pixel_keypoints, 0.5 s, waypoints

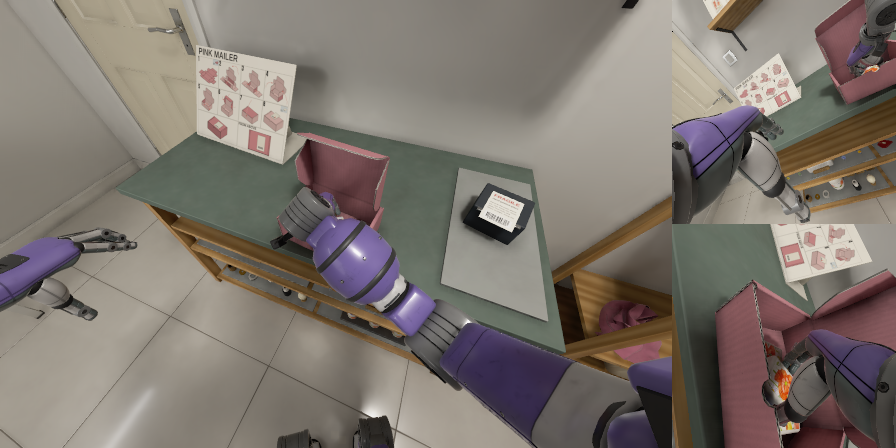R -12 6 605, 39 49 78, -24 -77 60, 58, tips 15 10 124, 21 83 126, 4 83 125, -13 80 121. L -382 89 392, 5 40 92, -18 91 -38, 96, tips 15 12 123, 21 -105 124, 4 -106 125, -12 -107 122. Base. Head -9 52. Camera 1268, 0 -62 -78

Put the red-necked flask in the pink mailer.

R470450433498513438489474450t500498500i501502500m500502500r500506500 L222511488287600496322501490t500500500i500500500m500500500r499500500
